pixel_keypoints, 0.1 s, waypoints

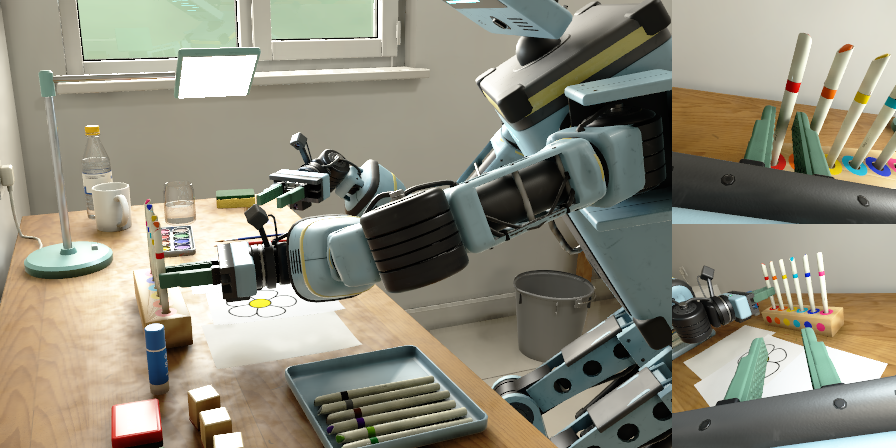R -118 -45 1290, -49 31 -81, -87 -13 48, 34. L -240 76 996, -98 11 -18, -20 -27 94, 18. Base. Camera 461, -1 -96 -29

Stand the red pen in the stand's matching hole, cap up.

L416563500333570502332585497 B500500500
